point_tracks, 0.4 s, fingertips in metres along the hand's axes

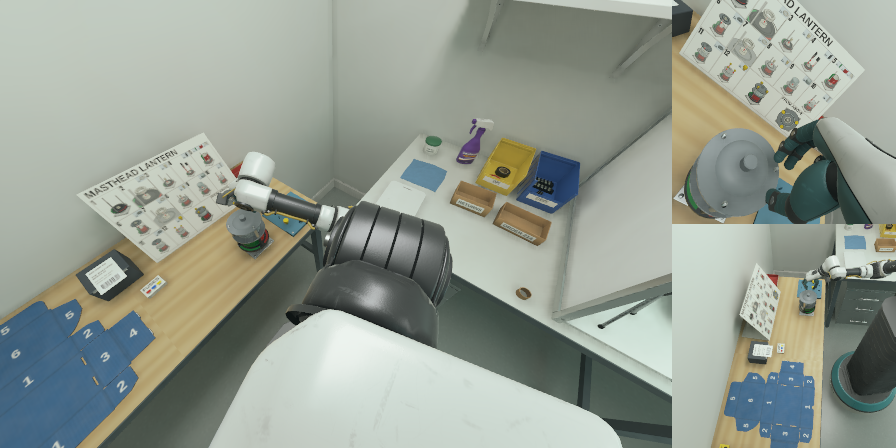R -283 -58 729, -1 58 82, -80 -50 34, 30, tips 15 25 124, 24 69 125, 6 69 125, -10 40 66, -22 40 59. Base. Head -69 54. Camera 1553, 0 -59 -81
0: (234.8, 177.7, 0.631)
1: (253.0, 208.7, 0.720)
2: (242.8, 201.5, 0.737)
3 thumb: (0.015, 0.025, 0.124)
4 index: (0.024, 0.069, 0.125)
5 middle: (0.006, 0.069, 0.125)
6 ring: (-0.010, 0.040, 0.066)
7 little: (-0.022, 0.040, 0.059)
base: (0.000, 0.000, 0.000)
head: (-1.196, 0.940)

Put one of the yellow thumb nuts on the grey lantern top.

0: (260.8, 177.0, 0.691)
1: (276.4, 203.9, 0.785)
2: (262.9, 201.6, 0.791)
6 ring: (-0.010, 0.040, 0.065)
7 little: (-0.021, 0.039, 0.060)
head: (-1.195, 0.940)
